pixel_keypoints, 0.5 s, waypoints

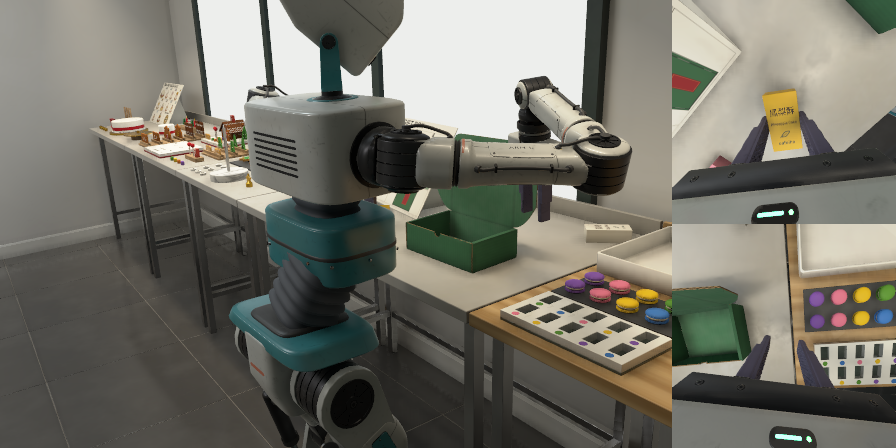R 432 -28 1365, 14 90 40, 33 34 -88, 50. L 104 -41 1864, 6 95 31, -20 31 -93, 53. Base. Camera 582, -6 -95 -30

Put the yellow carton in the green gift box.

R696401500688472498706486502 L577389407584459410573451408
